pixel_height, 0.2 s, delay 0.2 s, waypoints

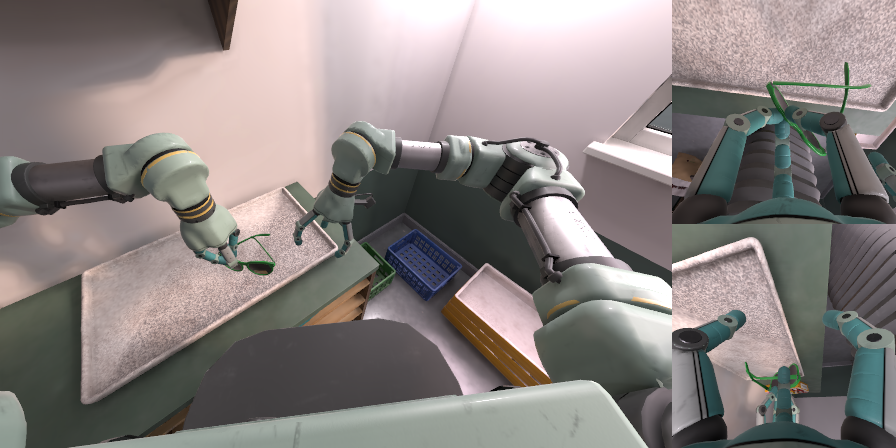R -36 440 335, -32 94 -13, -10 -17 -98, 96, tips 0 -56 147, 48 28 147, -49 28 147. L -237 426 268, -1 100 0, 27 0 96, 2, tips 0 10 146, 5 -6 145, -6 -6 144. Base. Camera 597, 0 76 65, 100 0 0

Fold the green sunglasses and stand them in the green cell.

R320237157500500500501t500500500i500500500m500500500 L230260171499492500498t500486492i486511490m513510490 B500501500
